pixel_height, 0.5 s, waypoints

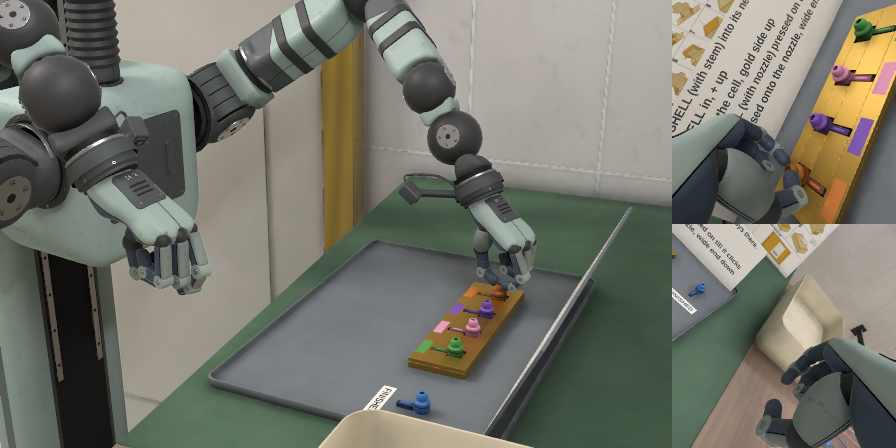R -157 374 788, 1 100 0, 83 -1 -55, 10, tips 14 23 90, 14 56 92, 6 36 62, -8 34 55. L 203 520 1096, 0 100 0, -66 1 75, 1, tips 14 -29 90, 15 -48 91, 5 -36 59, -8 -34 53. Base. Camera 549, 0 36 93, 100 1 0

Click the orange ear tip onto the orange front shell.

R168292175500500500501t500500500i500500500m500500499r500500500 L500288030500499500505t500504500i499495500m500500501r500500501 B500500500
